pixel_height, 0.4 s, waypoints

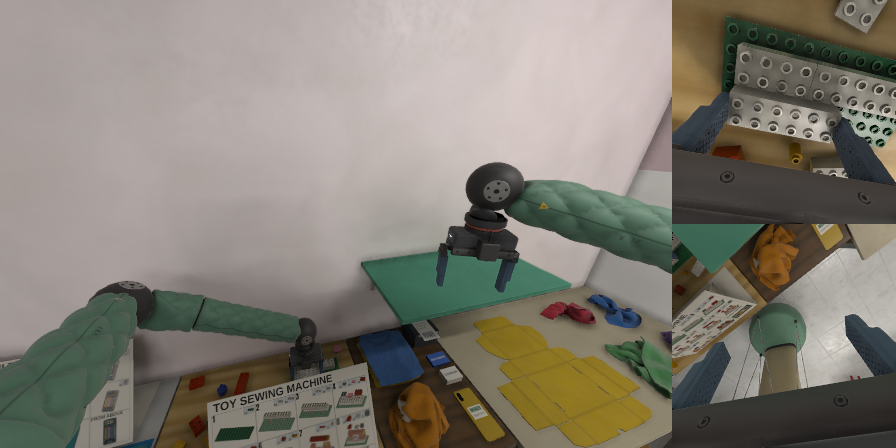R 289 292 409, 0 100 0, 99 0 -17, 110. L -112 835 597, 0 100 0, 98 0 20, 94. Base. Camera 873, 0 36 93, 100 0 0

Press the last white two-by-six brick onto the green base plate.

R469281581500500500500 L306373031500500500488 B500500500
